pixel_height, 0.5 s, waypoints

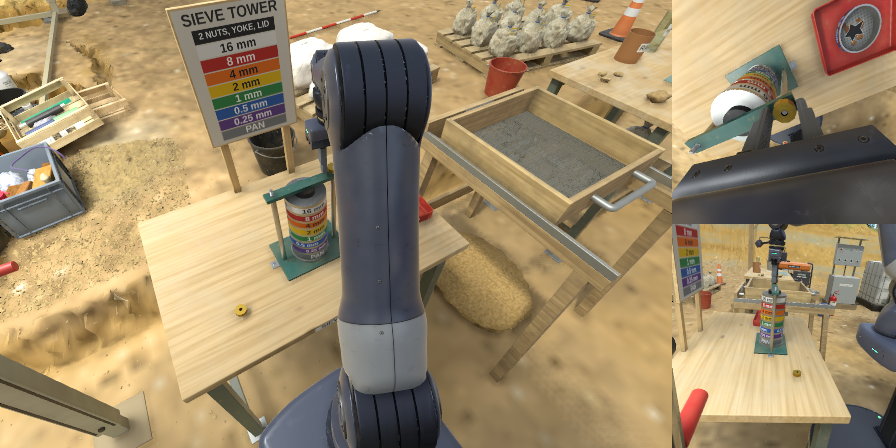R -7 502 618, 0 100 -1, 94 0 35, 35. Base. Camera 779, 0 76 65, 100 0 0

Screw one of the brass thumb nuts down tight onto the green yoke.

R332165277500375500500 B500500500
